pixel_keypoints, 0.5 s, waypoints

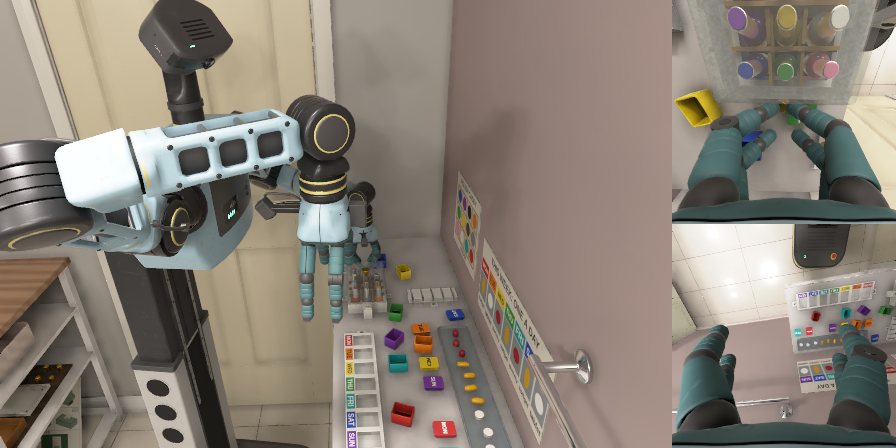R -8 81 657, 5 88 47, 15 -47 87, 112, tips 19 -66 131, 19 66 131, -19 66 131, -19 -66 131. L 87 116 1435, 7 89 46, -100 6 4, 6, tips 19 10 131, 19 -12 131, -19 -16 131, -19 17 131. Base. Camera 831, -5 -88 -46

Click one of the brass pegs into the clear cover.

R488468502485628501500546501i500500500m500500500r500500500 L525506501520557502532557502t498502499i500499500m500499500r500501500 B500500500
